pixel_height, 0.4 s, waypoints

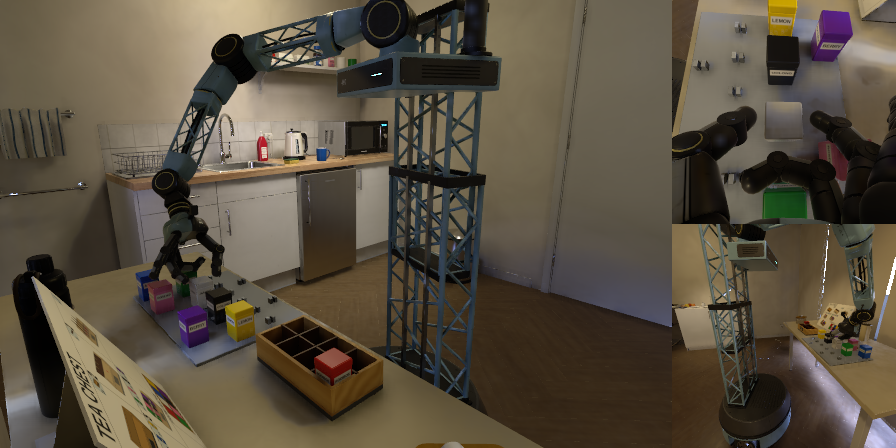R -364 383 981, 40 73 -56, -78 -5 -62, 61, tips 0 -43 176, 30 115 165, 0 40 179, -30 -26 119. Base. Camera 481, 0 25 97, 100 2 0

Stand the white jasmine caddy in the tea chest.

R199279078500500500499t500500500i500501499m500500500r500500500 B500500500
